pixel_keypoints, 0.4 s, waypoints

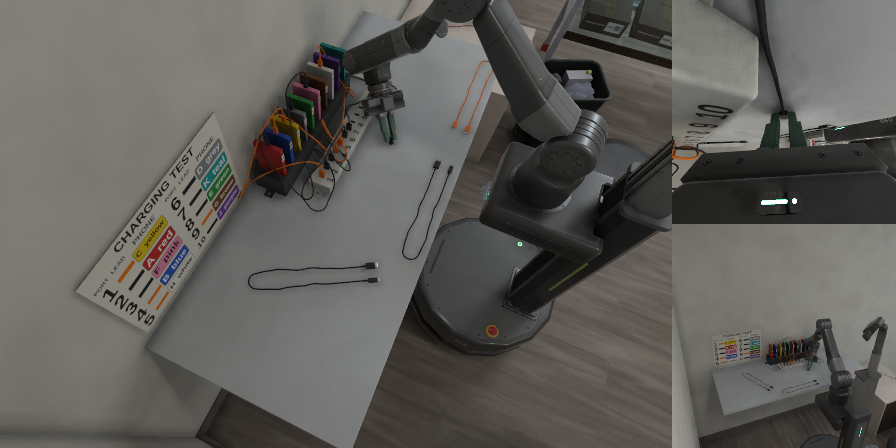R 157 -255 1226, 24 92 31, 94 -30 16, 12. Base. Camera 991, 0 -46 -89

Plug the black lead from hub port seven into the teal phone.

R544302492550366494555363492 B500500500
